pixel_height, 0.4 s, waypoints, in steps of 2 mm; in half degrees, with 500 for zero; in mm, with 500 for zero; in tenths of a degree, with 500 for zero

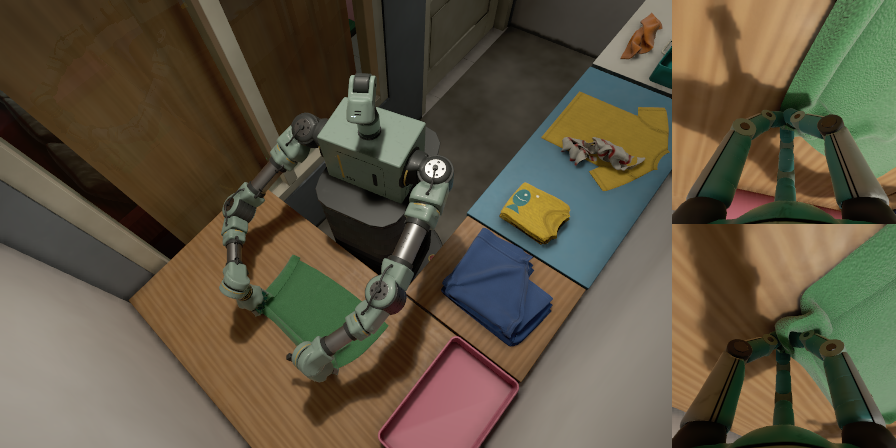R -507 1393 413, 0 100 0, 96 0 -27, 6, tips 0 -9 148, 9 8 147, -11 5 148. L -265 1393 185, 0 100 0, -24 -1 97, 1, tips 0 7 145, 2 -4 145, -14 -4 146. Base. Camera 2204, -14 88 45, 99 16 0

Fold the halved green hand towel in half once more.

R258305403500504500528t500530479i469479472m535481469 L323370403500500499530t500475483i472519471m534515474 B500500500
